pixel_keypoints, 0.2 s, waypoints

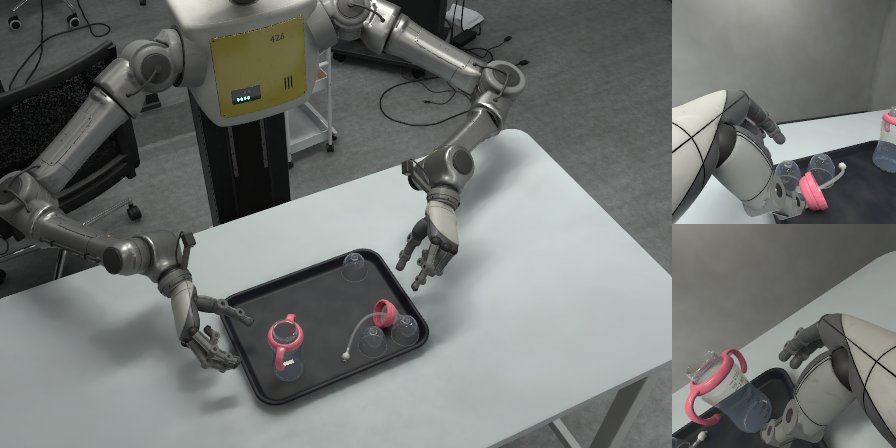R -176 210 1360, 88 44 18, -22 71 -67, 76, tips 11 5 134, 25 97 136, 6 97 135, -11 43 71. L 138 93 1420, -54 82 19, -32 -41 85, 42, tips 12 -10 134, 16 -91 136, 7 -47 80, -11 -43 71. Camera 1207, -1 -68 -73

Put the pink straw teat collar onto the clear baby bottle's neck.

R355639504423646504407714502t500500500i500500500m500500500r500500500 L598513503556578505570603501t500500500i500500500m501500501r500500500
